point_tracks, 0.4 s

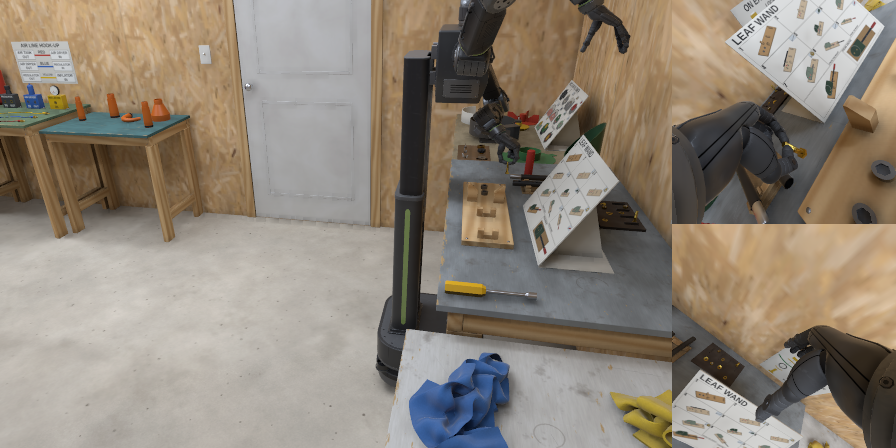R 746 -490 1379, 2 90 44, 97 8 -22, 81, tips 13 -10 103, 18 89 104, 3 90 105, -11 90 102, -24 88 86. L 625 -212 1780, 8 96 25, -74 -12 67, 0, tips 16 -29 90, 17 -44 92, 5 -38 53, -9 -36 47, -18 -35 42. Base. Camera 1595, -3 -90 -43
0: (611.0, 0.9, 1.326)
1: (582.1, 47.9, 1.390)
2: (621.4, 48.0, 1.368)
3: (0.013, -0.010, 0.103)
4: (0.018, 0.089, 0.104)
5: (0.003, 0.090, 0.105)
6: (-0.011, 0.090, 0.102)
7: (-0.024, 0.088, 0.086)
10: (508.6, 130.7, 1.750)
11: (505.5, 164.2, 1.787)
12: (510.9, 164.4, 1.774)
13: (0.016, -0.029, 0.090)
14: (0.017, -0.044, 0.092)
15: (0.005, -0.038, 0.053)
16: (-0.009, -0.036, 0.047)
17: (-0.018, -0.035, 0.042)
base: (0.000, 0.000, 0.000)

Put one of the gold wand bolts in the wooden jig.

0: (610.1, 0.7, 1.327)
1: (581.4, 47.7, 1.390)
2: (620.7, 47.7, 1.368)
10: (487.3, 140.0, 1.776)
11: (484.4, 171.8, 1.826)
12: (489.5, 172.4, 1.813)
13: (0.016, -0.035, 0.087)
14: (0.017, -0.037, 0.088)
16: (-0.009, -0.036, 0.046)
